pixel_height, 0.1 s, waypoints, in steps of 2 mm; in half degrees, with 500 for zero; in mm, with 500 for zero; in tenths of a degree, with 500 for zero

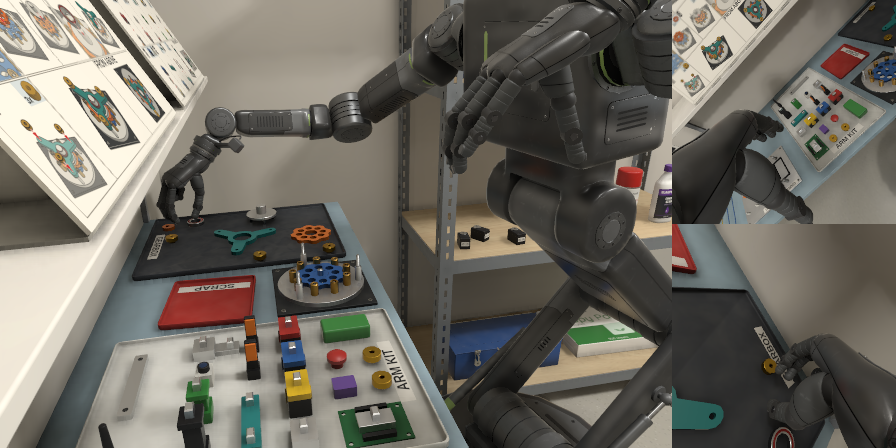R -359 402 1073, -9 100 -2, -75 -9 -65, 32, tips 15 23 125, 23 70 125, 6 70 125, -10 40 66, -21 39 60. L 171 133 489, 1 100 0, 100 -1 -3, 96, tips 15 12 123, 21 -106 124, 4 -106 125, -13 -107 122, -28 -104 102. Base. Camera 1185, -2 38 93, 100 4 0

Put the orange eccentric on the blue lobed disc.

R167213387499516500501t500501500i500500500m500500500r500500500l499500500 L514153526 B500500500
